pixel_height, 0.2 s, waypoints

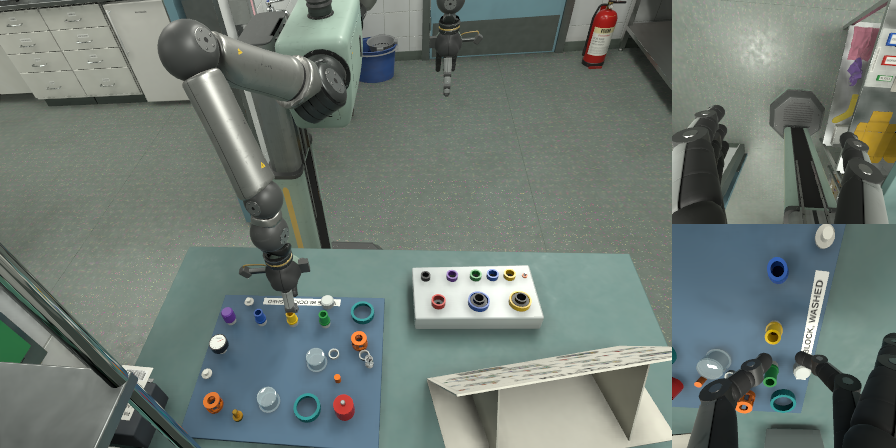R -203 857 612, 2 100 1, -7 -1 100, 26, tips 0 -23 145, 23 103 129, 0 20 146, -23 103 129. L 255 710 1289, 0 100 0, -14 0 -99, 126, tips 0 76 145, 23 -74 147, 0 -74 147, -23 -74 147. Base. Camera 945, -9 71 70, 99 12 0

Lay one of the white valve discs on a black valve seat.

R269292085500508500499t500500500i500500500m500501500r500500500 L445077236500500500500 B500500500
